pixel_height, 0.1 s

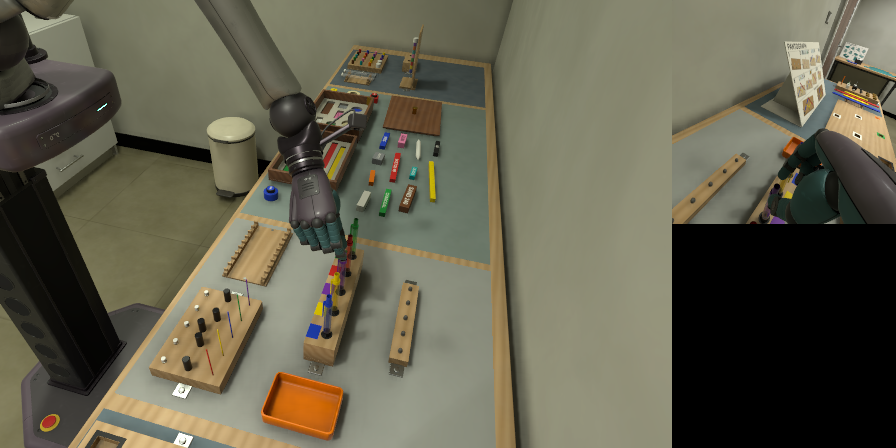R 36 494 527, 39 91 -14, -4 -14 -99, 9, tips 15 30 125, 15 64 125, 6 44 74, -10 40 66, -21 39 60. Base. Camera 649, 3 64 77, 100 -5 0

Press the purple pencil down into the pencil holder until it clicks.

R340243162495490518500t500500500i500500500m500500500r500500500l500500499 B500500500
